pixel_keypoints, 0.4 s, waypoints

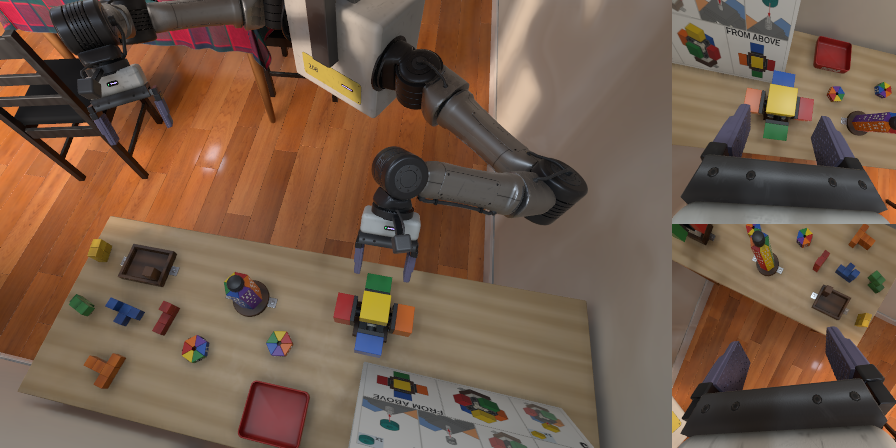R -375 -184 681, 22 81 55, -92 36 -17, 94. L 83 77 634, -10 92 38, -98 -16 13, 76. Base. Camera 864, -5 -43 -90

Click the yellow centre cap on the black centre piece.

R269257500 L556466503519553503572567503 B500500500
